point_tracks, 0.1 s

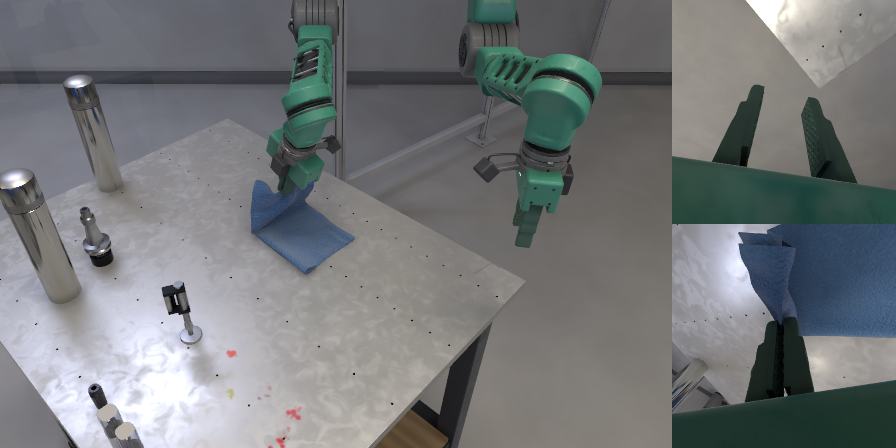R -106 -64 1141, -25 55 80, 65 71 -29, 4. L 291 16 873, 0 77 64, 17 -63 76, 40. Base. Camera 770, 0 -77 -64
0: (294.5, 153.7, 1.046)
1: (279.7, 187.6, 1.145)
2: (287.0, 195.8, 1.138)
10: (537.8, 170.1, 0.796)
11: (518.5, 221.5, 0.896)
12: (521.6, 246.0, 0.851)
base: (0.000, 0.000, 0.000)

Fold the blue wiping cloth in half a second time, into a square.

0: (307.8, 166.0, 1.033)
1: (289.2, 196.5, 1.133)
2: (297.1, 205.9, 1.127)
10: (538.0, 170.2, 0.797)
11: (518.6, 221.5, 0.896)
12: (521.7, 246.0, 0.851)
